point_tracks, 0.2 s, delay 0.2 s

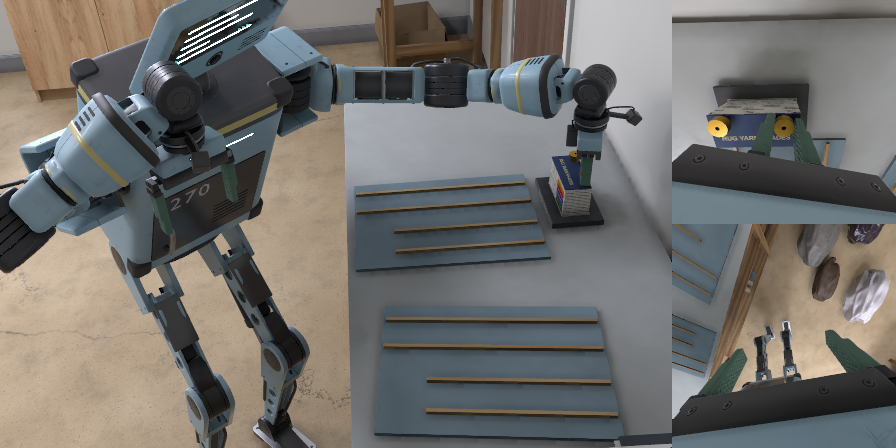R -215 -23 1283, 9 80 59, -77 43 -47, 110. L 527 -103 1718, 9 80 59, -24 60 -76, 25. Base. Camera 1088, -9 -80 -59
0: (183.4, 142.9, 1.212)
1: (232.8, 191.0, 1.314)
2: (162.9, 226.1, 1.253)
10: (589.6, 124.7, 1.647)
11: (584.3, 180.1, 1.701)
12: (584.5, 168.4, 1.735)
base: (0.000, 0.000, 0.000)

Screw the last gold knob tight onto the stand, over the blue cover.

0: (183.2, 142.9, 1.212)
1: (232.5, 191.0, 1.314)
2: (162.6, 226.2, 1.253)
10: (589.7, 124.7, 1.647)
11: (576.1, 176.6, 1.714)
12: (591.9, 171.5, 1.723)
